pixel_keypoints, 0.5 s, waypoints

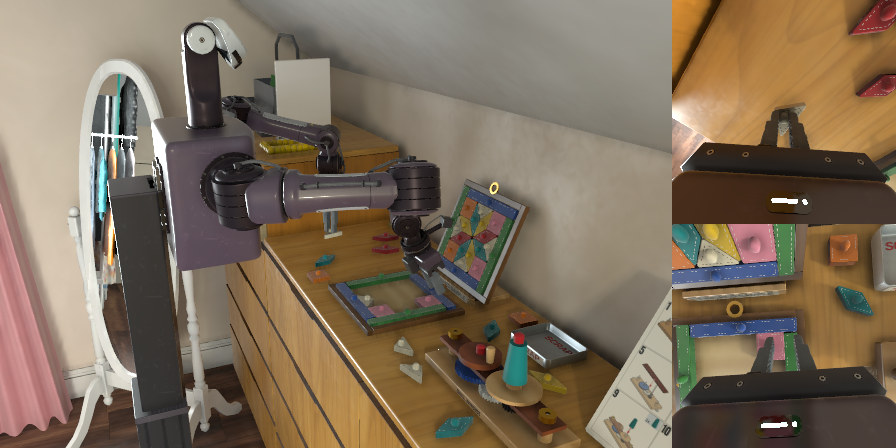R 244 151 1455, 41 78 47, 38 32 -87, 28. L -17 12 1859, 2 94 35, 86 16 -49, 14. Base. Camera 1759, -2 -94 -35

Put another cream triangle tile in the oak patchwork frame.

R643550456652601459664614458 L528470421530529428523529418 B500500500
